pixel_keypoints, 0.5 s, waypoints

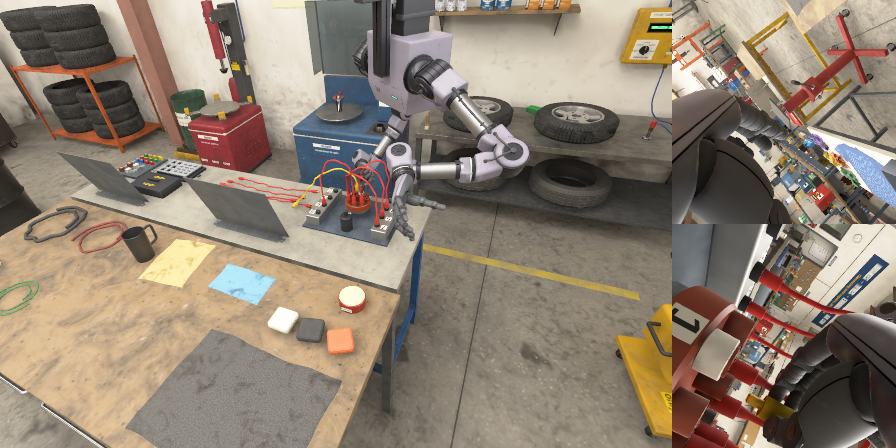R 102 -173 1631, -56 62 -54, 80 26 -53, 11, tips 15 35 124, 22 61 125, 5 62 124, -12 43 56, -28 40 51. L 235 -8 916, 64 57 -52, 74 -63 22, 96, tips 15 12 123, 26 -105 124, 5 -106 125, -16 -106 122, -40 -102 103. Base. Camera 1019, -8 -79 -61

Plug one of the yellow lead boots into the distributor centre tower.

R534421498519444500523445505t505529487i498482492m500488494r500500500l500500500 L555458500 B500500500
